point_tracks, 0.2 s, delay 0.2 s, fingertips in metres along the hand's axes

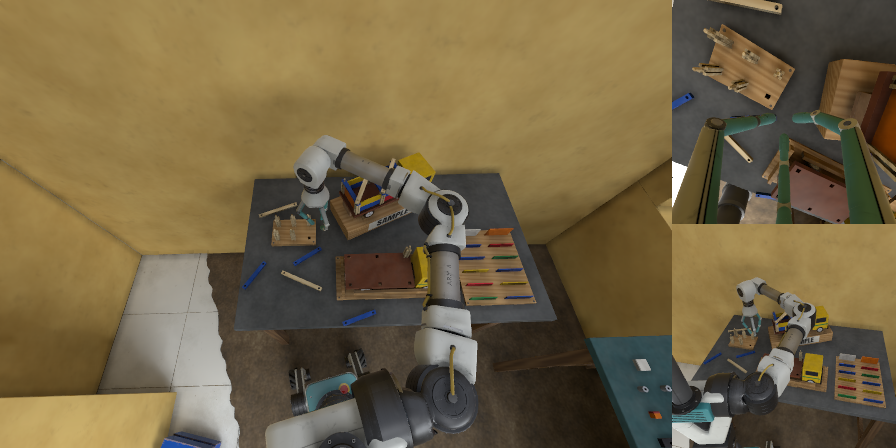R -61 -6 1013, 1 51 86, 100 -3 0, 29, tips 0 -21 199, 18 10 199, -18 11 199. Base. Camera 1810, 0 -49 -87
0: (315.3, 201.8, 0.910)
1: (310.8, 221.4, 1.013)
2: (324.8, 221.0, 1.013)
3 thumb: (0.000, -0.021, 0.199)
4 index: (0.018, 0.010, 0.199)
5 middle: (-0.018, 0.011, 0.199)
base: (0.000, 0.000, 0.000)

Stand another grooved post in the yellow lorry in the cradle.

0: (302.5, 192.0, 0.955)
1: (299.2, 211.3, 1.059)
2: (312.6, 211.0, 1.060)
4 index: (0.018, 0.011, 0.199)
